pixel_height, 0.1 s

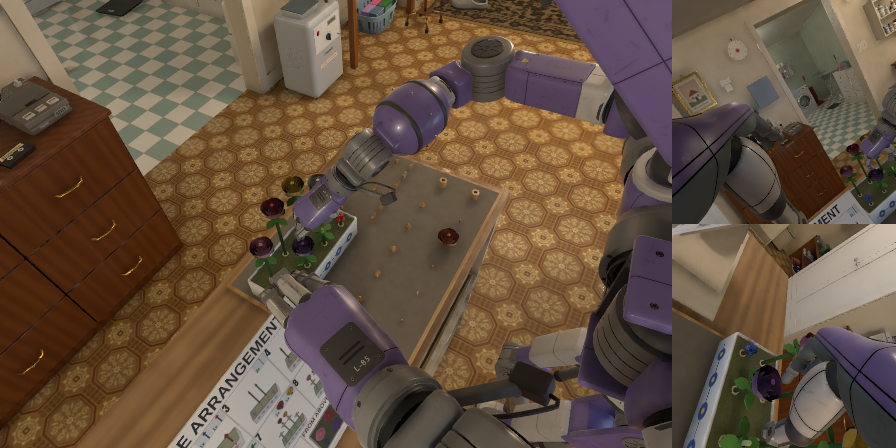R -95 724 563, -19 93 31, -81 2 -58, 31, tips 15 15 125, 16 79 126, 6 43 74, -10 40 66. L -35 407 191, -23 88 42, 60 47 -65, 96, tips 15 12 123, 21 -106 124, 4 -106 125, -13 -107 122. Base. Camera 909, -5 78 62, 100 7 0

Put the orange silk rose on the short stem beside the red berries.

R316226187500499500501t500497500i499503500m500500500r500500500 L327326501
